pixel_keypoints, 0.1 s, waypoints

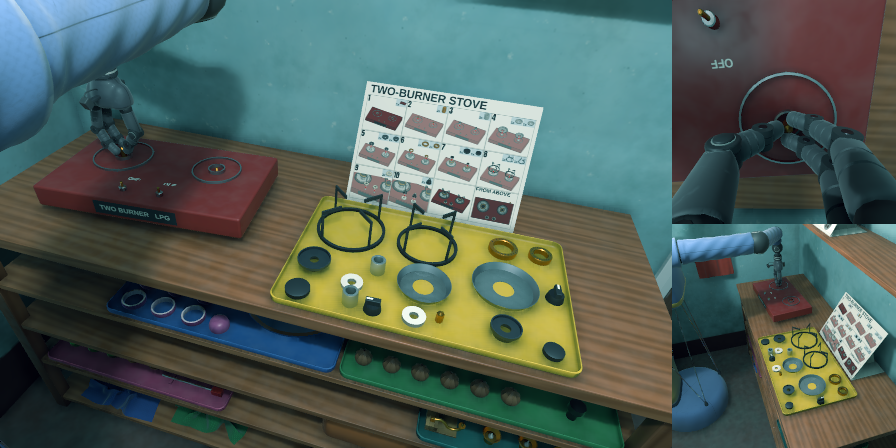R -533 -196 1138, -5 79 61, -94 -24 23, 0, tips 0 -11 176, 15 13 178, -15 7 177. Base. Camera 677, 5 -79 -61

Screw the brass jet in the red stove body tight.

R274314499290384496283380501t500504498i500499499m500499500 B500500500
